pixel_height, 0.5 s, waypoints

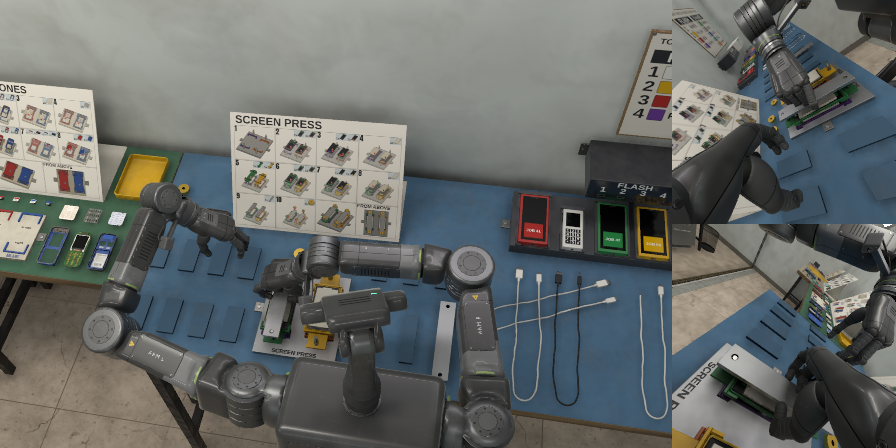R -222 1584 900, -5 100 1, -98 -5 19, 20, tips 15 22 107, 17 68 108, 6 45 63, -10 43 56, -22 42 51. L -351 1534 1004, 0 100 0, -100 0 0, 60, tips 15 -9 125, 24 -84 125, 7 -84 125, -9 -40 66, -21 -39 59. Base. Camera 1635, -5 82 57, 100 6 0

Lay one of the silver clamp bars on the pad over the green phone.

R279300044500500500485t499502499i501493497m500500500r500500500l501499501 L223251100500500500501t500500500i500500500m500500500r500500500l500500500 B500500500
